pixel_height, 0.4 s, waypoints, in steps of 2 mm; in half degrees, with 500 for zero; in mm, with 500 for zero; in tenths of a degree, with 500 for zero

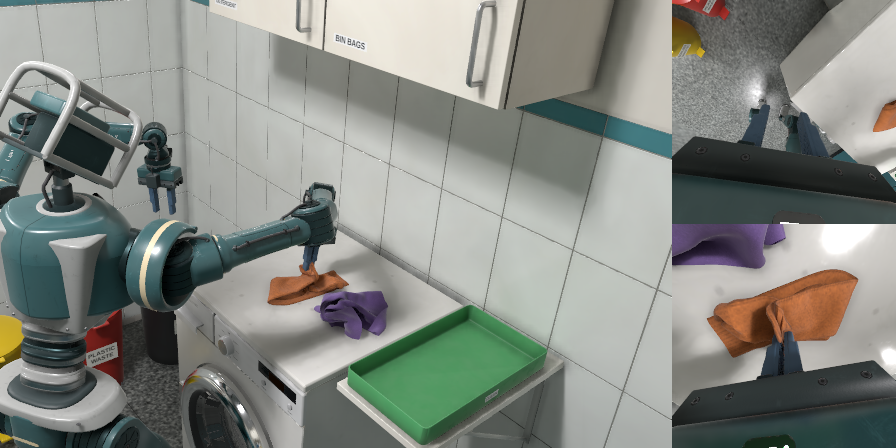R -14 939 1572, -12 99 -7, -87 -13 -47, 4. L -418 835 1659, 7 100 -2, 95 -7 -30, 40. Base. Camera 1854, 3 46 89, 100 -6 0

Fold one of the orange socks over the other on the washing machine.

R319276440500490502515 L163207510 B500500500
